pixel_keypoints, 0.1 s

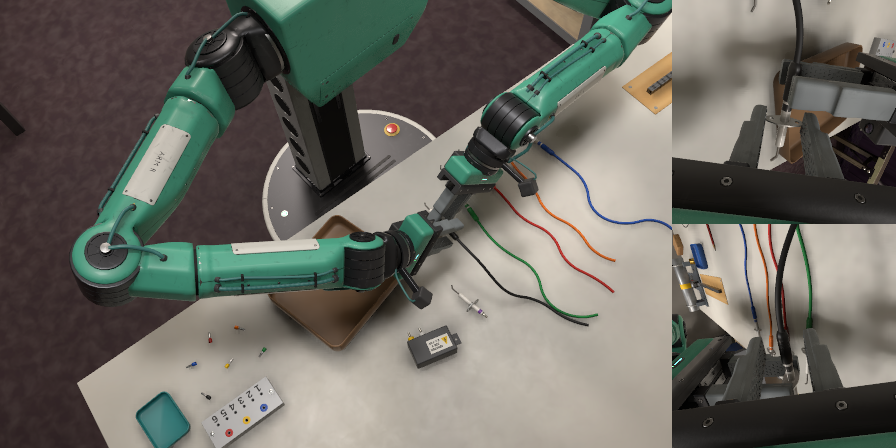R 198 18 1172, 76 -19 62, -33 71 62, 34. L 185 -13 1190, -45 73 50, -69 7 -72, 31. Camera 1983, -13 -44 -89

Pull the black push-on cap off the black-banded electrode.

R564536500614508509609520491 L641409500597489503610486497
